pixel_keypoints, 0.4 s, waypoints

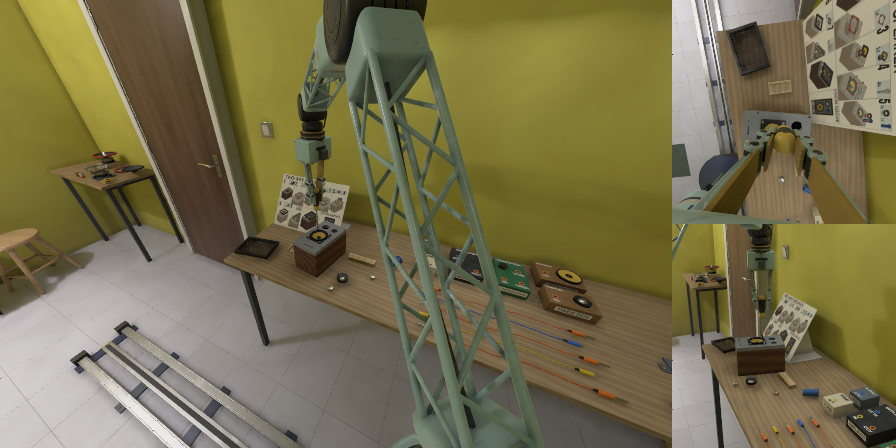R -84 -114 948, 0 84 54, 65 -41 64, 30. Base. Head -24 32. Camera 722, 0 -84 -54

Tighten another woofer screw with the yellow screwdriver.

R478418503475460515483459490 B500500500
